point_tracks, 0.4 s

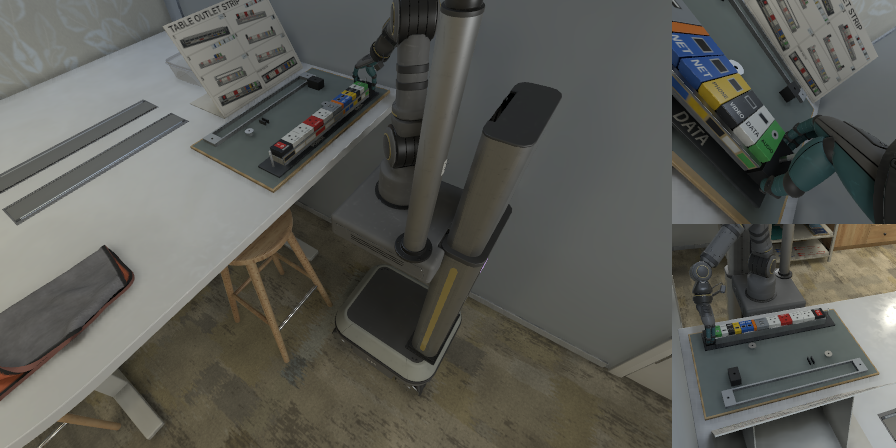R 101 -476 1119, 13 56 82, -80 -42 42, 46, tips 11 9 104, 17 68 105, 3 69 105. Base. Camera 1607, -6 -64 -77
0: (362.3, 48.8, 1.020)
1: (372.8, 86.1, 1.105)
2: (356.5, 81.4, 1.133)
3: (0.011, 0.009, 0.104)
4: (0.017, 0.068, 0.105)
5: (0.003, 0.069, 0.105)
base: (0.000, 0.000, 0.000)

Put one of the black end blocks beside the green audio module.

0: (362.4, 49.0, 1.021)
1: (374.0, 86.6, 1.103)
2: (355.5, 81.2, 1.134)
3: (0.011, 0.003, 0.105)
4: (0.017, 0.073, 0.105)
5: (0.003, 0.074, 0.105)
